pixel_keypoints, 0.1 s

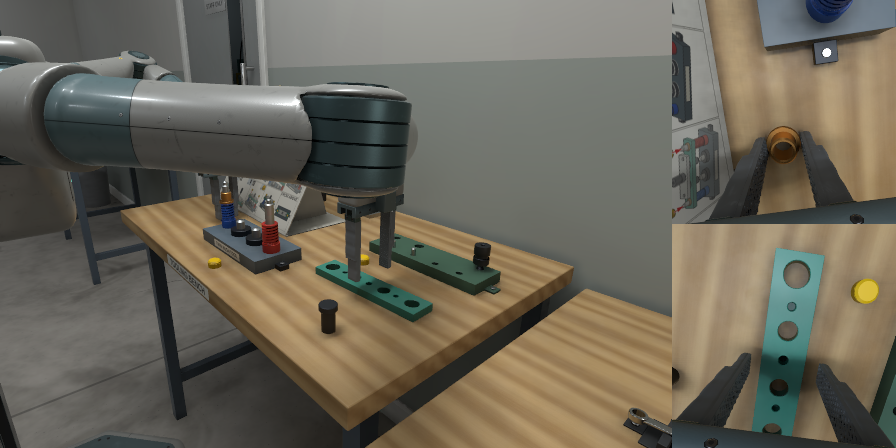R 66 83 817, 1 94 33, 74 -23 64, 76. L -318 -31 1239, 0 94 33, -77 21 -60, 39. Base. Camera 399, 0 -94 -33

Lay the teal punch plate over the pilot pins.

R534474500 L387422500387484510394482491 B500500500
